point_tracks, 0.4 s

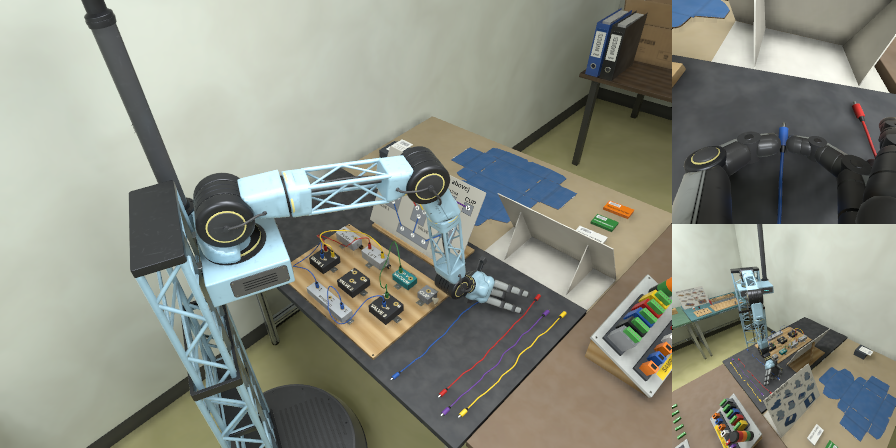R 563 226 1756, 70 14 69, 63 33 -70, 5, tips 0 -16 158, 30 121 160, 0 13 160, -30 121 160. Camera 1393, -11 -75 -66
0: (475.8, 284.4, 1.672)
1: (489.7, 284.8, 1.765)
2: (495.8, 287.8, 1.747)
3: (0.000, -0.016, 0.158)
4: (0.030, 0.121, 0.160)
5: (0.000, 0.013, 0.160)
6: (-0.030, 0.121, 0.160)

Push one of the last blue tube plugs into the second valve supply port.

0: (476.4, 281.2, 1.662)
1: (490.7, 282.4, 1.753)
2: (495.5, 284.8, 1.739)
3: (0.000, -0.003, 0.150)
4: (0.030, 0.108, 0.169)
5: (0.000, -0.008, 0.147)
6: (-0.030, 0.110, 0.168)
